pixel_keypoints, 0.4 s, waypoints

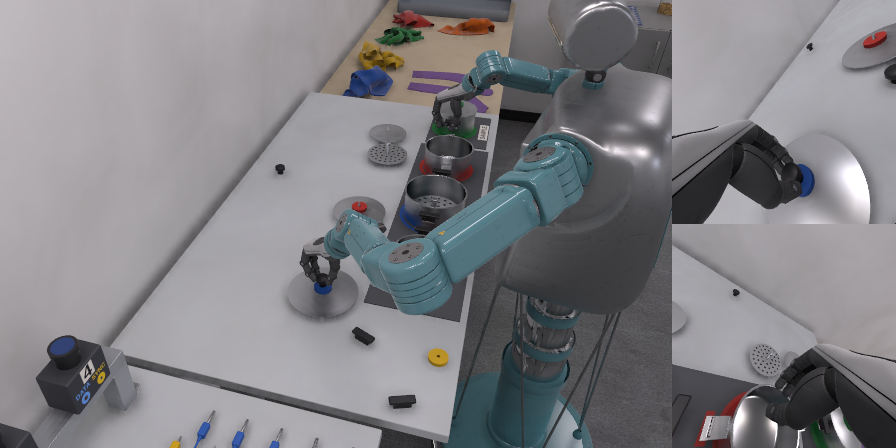R 315 -284 1667, 0 80 60, -71 -42 57, 22, tips 15 28 125, 21 66 125, 4 65 125. L -32 121 1328, 0 80 60, 78 37 -50, 21, tips 15 -27 124, 21 -64 126, 4 -62 125. Base. Camera 1796, 0 -80 -60

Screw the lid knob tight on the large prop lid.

R613292500613354501603349498t500500500i500500500m500500500 L484517500487585500484574500t503474491i499518494m500506497 B500500500
